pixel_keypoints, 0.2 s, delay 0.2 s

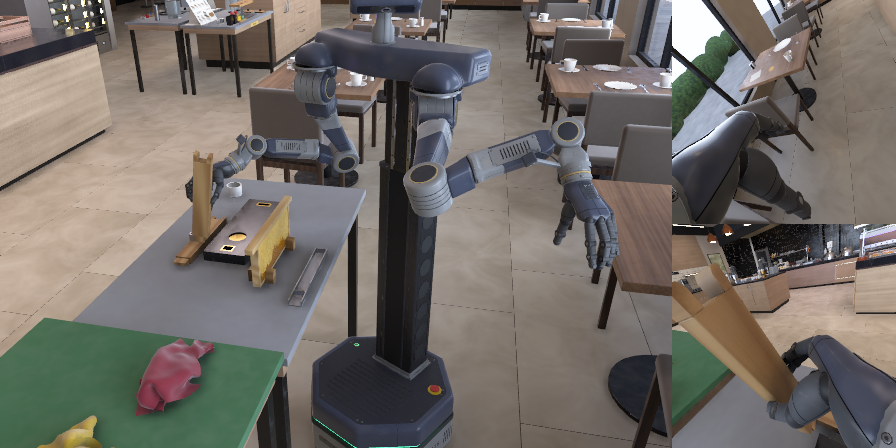R -393 -76 1745, -14 90 -41, -99 -16 -2, 44, tips 15 17 124, 24 76 126, 7 77 125, -10 42 56, -22 41 51. L 483 54 1192, -6 94 34, -29 -34 89, 96, tips 15 12 123, 21 -106 124, 4 -106 125, -13 -107 122, -28 -104 102. Base. Camera 963, -1 -89 -46

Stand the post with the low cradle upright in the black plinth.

R396409536392456527377453533t502526494i499486497m500487496r500499500l500500500 L749455500719524500756557500 B500500500
